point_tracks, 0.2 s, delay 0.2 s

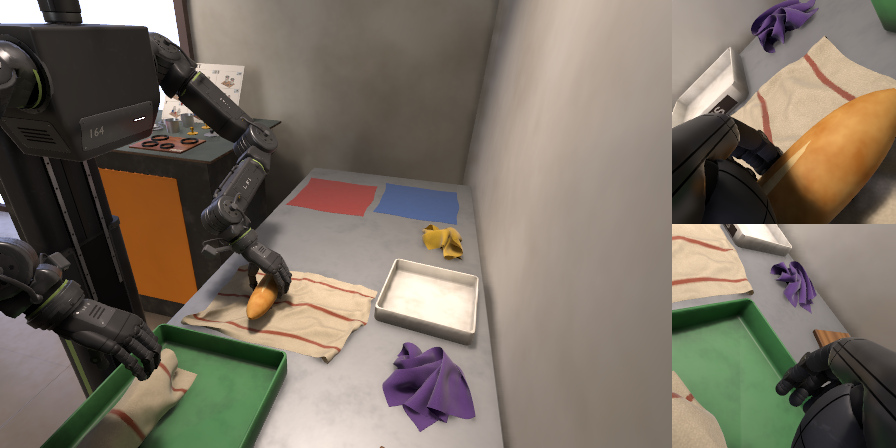R -299 197 538, -2 88 47, 100 -2 9, 52, tips 12 7 104, 18 71 106, 3 72 105, -10 72 102, -23 74 92. L -154 154 860, 2 89 46, -96 -11 27, 47, tips 13 -8 104, 17 -67 105, 4 -67 105, -11 -66 102, -23 -67 92. Base. Camera 1383, 3 -88 -48
0: (104.2, 294.4, 0.481)
1: (100.1, 362.0, 0.534)
2: (152.7, 359.4, 0.541)
3: (0.012, 0.007, 0.104)
4: (0.018, 0.071, 0.106)
5: (0.003, 0.072, 0.105)
6: (-0.010, 0.072, 0.102)
7: (-0.023, 0.074, 0.092)
10: (262.0, 245.2, 0.804)
11: (254.9, 287.8, 0.869)
12: (281.3, 292.5, 0.851)
13: (0.013, -0.008, 0.104)
14: (0.017, -0.067, 0.105)
15: (0.004, -0.067, 0.105)
16: (-0.011, -0.066, 0.102)
17: (-0.023, -0.067, 0.092)
base: (0.000, 0.000, 0.000)

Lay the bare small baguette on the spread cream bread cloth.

0: (104.3, 294.4, 0.481)
1: (100.2, 362.0, 0.534)
2: (152.6, 359.4, 0.541)
5: (0.003, 0.071, 0.105)
6: (-0.010, 0.071, 0.102)
10: (269.0, 247.4, 0.802)
11: (264.1, 290.4, 0.865)
12: (284.9, 294.2, 0.851)
13: (0.012, -0.029, 0.101)
14: (0.017, -0.054, 0.103)
15: (0.003, -0.060, 0.103)
16: (-0.010, -0.064, 0.102)
17: (-0.022, -0.067, 0.092)
